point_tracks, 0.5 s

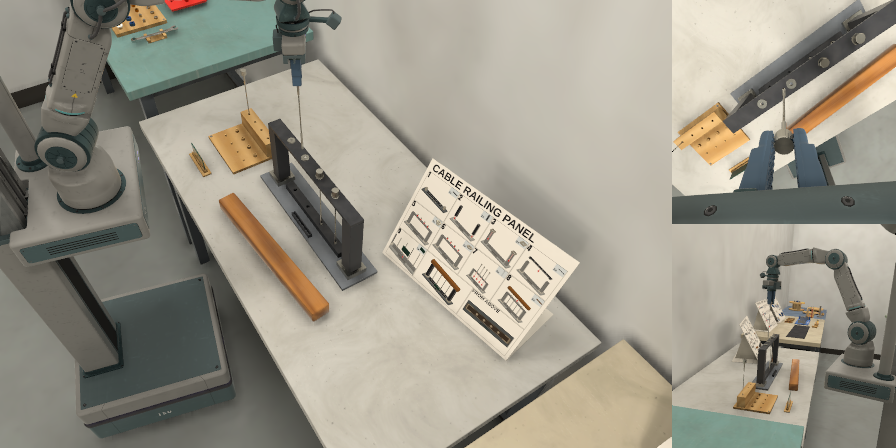R -88 -334 1256, 1 63 77, 2 77 -63, 16. Base. Camera 1220, 0 -63 -77
0: (292.7, 28.4, 1.163)
1: (296.3, 71.4, 1.267)
2: (295.9, 81.1, 1.244)
base: (0.000, 0.000, 0.000)

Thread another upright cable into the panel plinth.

0: (296.0, 36.8, 1.162)
1: (299.3, 80.3, 1.263)
2: (299.0, 87.7, 1.246)
